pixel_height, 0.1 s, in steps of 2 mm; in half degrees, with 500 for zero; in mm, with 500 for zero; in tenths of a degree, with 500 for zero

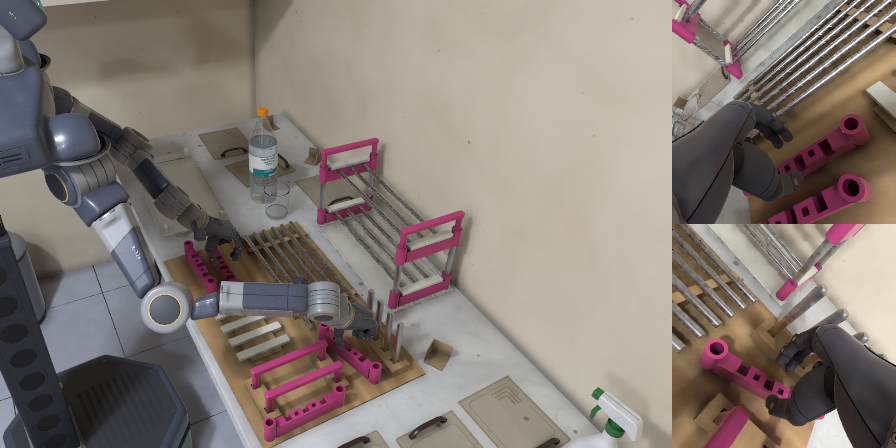R 94 1052 941, 0 100 0, 72 0 70, 37, tips 15 21 124, 24 73 125, 6 72 125, -10 40 66, -21 39 60. L -235 1054 1209, 0 100 0, -86 0 -50, 37, tips 15 -21 124, 24 -73 125, 6 -73 126, -10 -40 66, -21 -39 59. Base. Camera 1868, 4 61 79, 100 -6 0

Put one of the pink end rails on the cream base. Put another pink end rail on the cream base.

R348342401501499499495t500505500i500496500m500496500r500500500l500500500 L224261400500499500494t500495500i500504500m500506500r500500500l500500500
